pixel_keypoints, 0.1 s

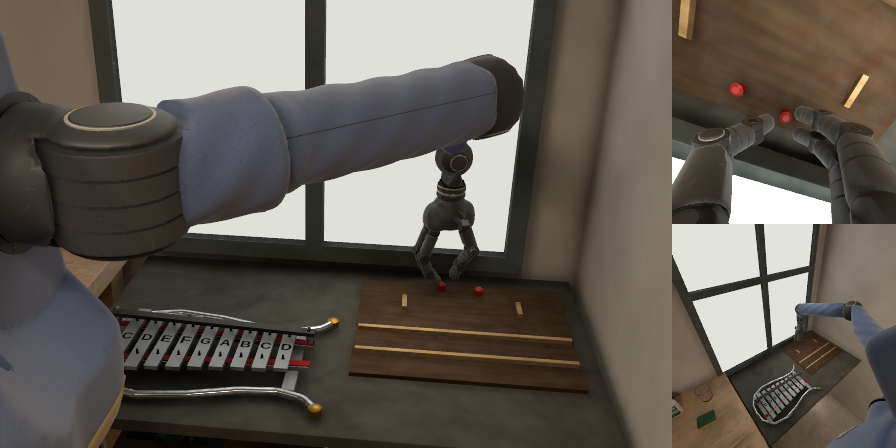R 236 104 1658, -2 91 41, -98 8 -21, 25, tips 0 -24 176, 15 23 178, -15 23 178. Base. Camera 827, 2 -91 -41

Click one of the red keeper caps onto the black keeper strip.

R610504504614576503598578504t500503499i500497499m500498499 B500500500
